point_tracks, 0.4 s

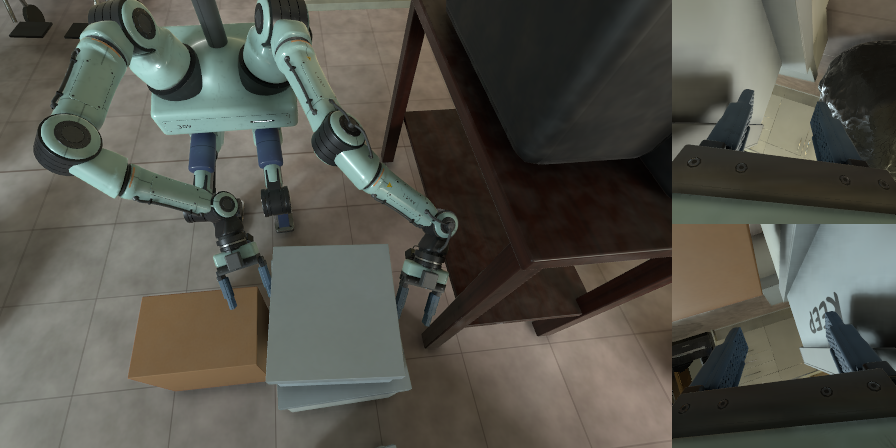R -200 173 826, 31 95 6, 95 -31 2, 83. L 177 213 811, -27 96 5, 96 26 8, 61. Camera 1194, 2 -51 -86
0: (233.8, 248.2, 0.820)
1: (229.6, 303.0, 0.825)
2: (271.1, 289.2, 0.828)
10: (425.6, 265.4, 0.805)
11: (427.6, 319.1, 0.814)
12: (394.6, 310.5, 0.808)

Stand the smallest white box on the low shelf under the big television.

0: (245.1, 250.5, 0.823)
1: (241.0, 305.1, 0.828)
2: (282.2, 291.2, 0.831)
10: (414.8, 270.5, 0.804)
11: (417.3, 324.5, 0.811)
12: (383.9, 315.8, 0.806)
